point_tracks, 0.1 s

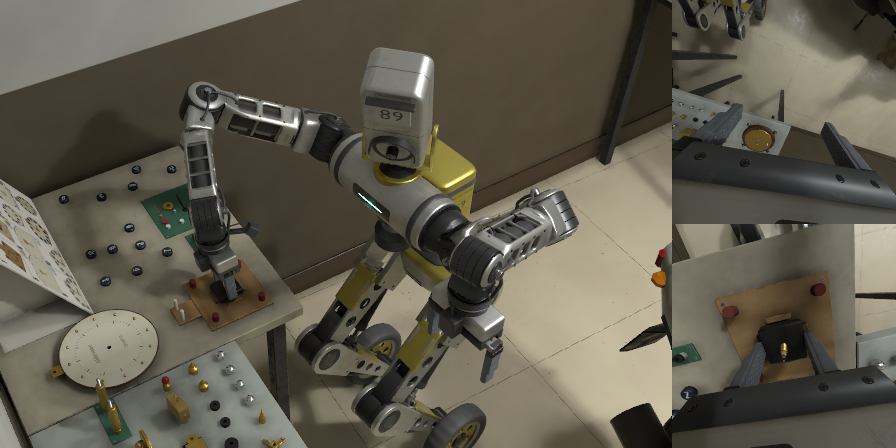R -239 130 1901, 9 72 69, 52 55 -65, 55. L 198 202 1410, -1 71 70, 62 55 -55, 110. Base. Camera 1469, 1 -71 -70
0: (213.6, 244.1, 1.819)
1: (216.5, 273.2, 1.925)
2: (231.9, 293.8, 1.877)
10: (467.7, 300.5, 1.326)
11: (488.3, 375.6, 1.374)
12: (431.2, 324.1, 1.446)
base: (0.000, 0.000, 0.000)

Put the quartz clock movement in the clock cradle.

0: (219.0, 246.2, 1.819)
1: (218.4, 275.4, 1.923)
2: (232.0, 294.4, 1.884)
10: (467.4, 300.4, 1.326)
11: (488.1, 375.5, 1.374)
12: (431.0, 324.0, 1.446)
